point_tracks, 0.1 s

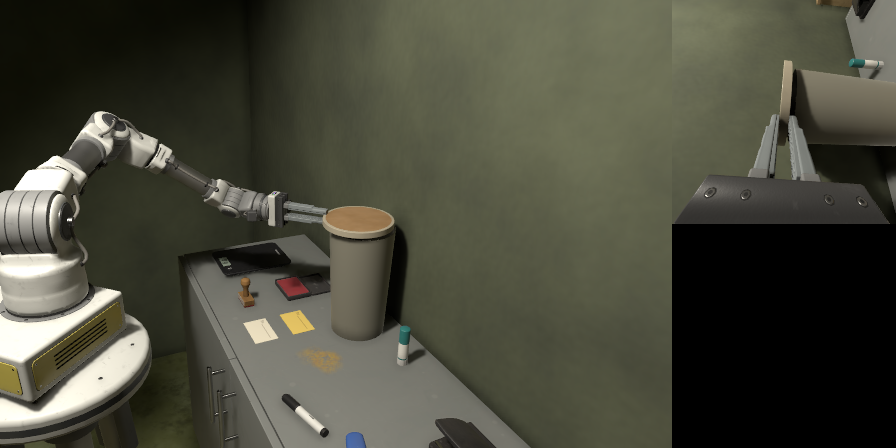R -33 -19 1313, 95 14 -27, -3 92 39, 13. Camera 783, 3 -92 -38
0: (276.4, 208.4, 1.345)
1: (321.8, 208.8, 1.306)
2: (321.5, 221.3, 1.319)

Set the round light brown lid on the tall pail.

0: (278.5, 208.3, 1.350)
1: (323.8, 211.1, 1.313)
2: (323.6, 218.6, 1.321)
